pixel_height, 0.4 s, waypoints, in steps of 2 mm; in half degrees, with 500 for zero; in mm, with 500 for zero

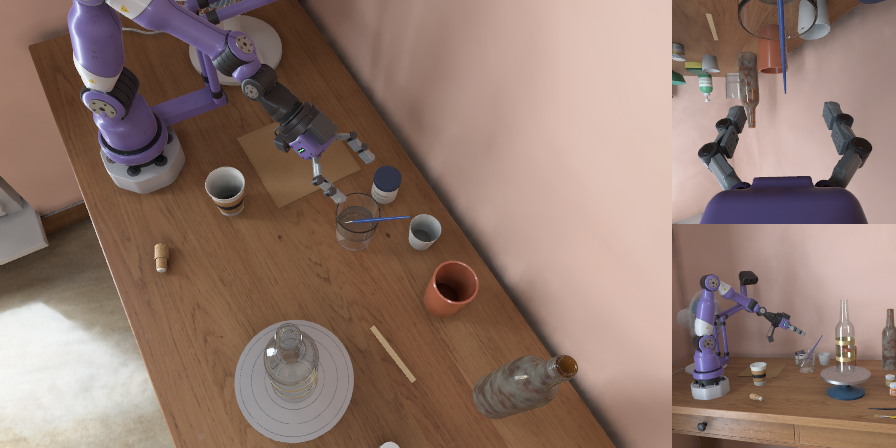R 66 671 419, 72 54 -44, 52 0 85, 77. Camera 1605, 4 89 45, 100 -5 0

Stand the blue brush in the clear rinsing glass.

R348165480500500500505
